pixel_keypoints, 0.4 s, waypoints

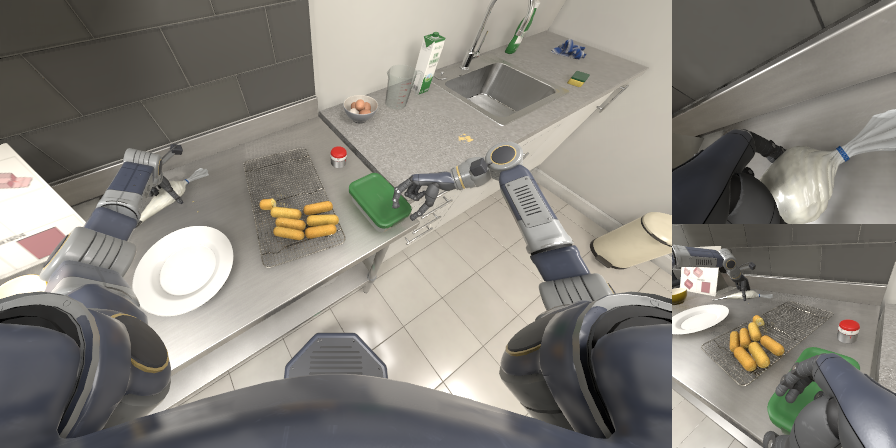R 188 -39 617, -45 79 41, -71 -60 37, 40, tips 15 19 125, 23 74 125, 6 74 125, -10 41 66, -21 39 60. L -584 -102 796, 0 53 85, 88 41 -26, 88, tips 15 6 124, 24 -96 127, 7 -99 125, -10 -40 66, -21 -39 60. Base. Head 0 58. Camera 640, 0 -53 -85

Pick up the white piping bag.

R596418499576485502560469497t500500500i500501500m500501500r500499499l500500499 L309418500343463502324448498t500494500i500503498m500505500r499500499l500500500 B500500500 E500499
